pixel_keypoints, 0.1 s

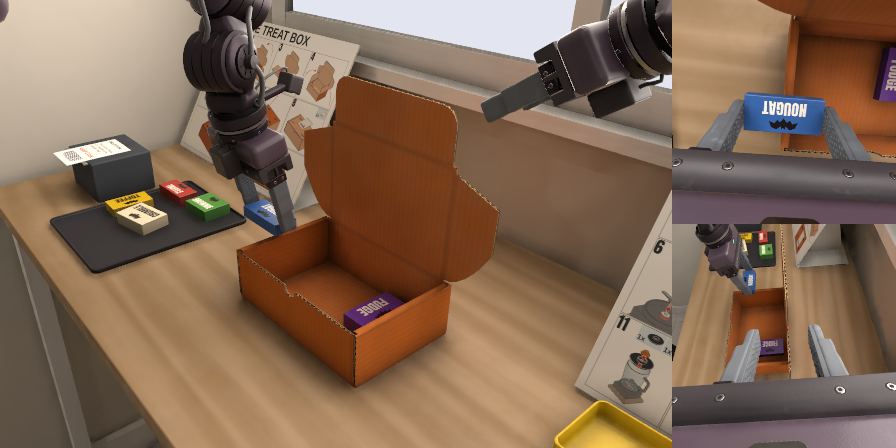R 169 -116 573, -52 21 83, 77 -31 56, 46. L -90 -19 800, 19 79 59, 64 36 -68, 74. Base. Camera 471, 0 -88 -47

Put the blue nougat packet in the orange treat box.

R792230500655327500696307500 L430381440475522448436486444 B500500500
